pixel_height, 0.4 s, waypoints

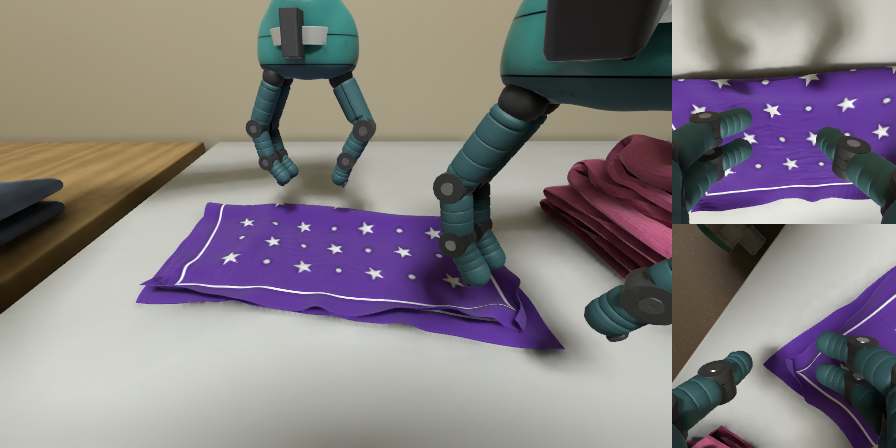R 111 104 114, 1 100 -4, -68 4 73, 42, tips 0 -30 145, 12 29 146, -12 29 147. L -25 107 286, 0 100 -6, 97 -1 -25, 42, tips 0 30 145, 12 -29 147, -12 -29 146. Base. Head 0 31. Camera 178, 0 52 85, 100 0 0

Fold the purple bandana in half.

R544257072513448502501t500500500i500500500m500500500 L410167075495490505501t500500500i500500500m500500500 B500500500
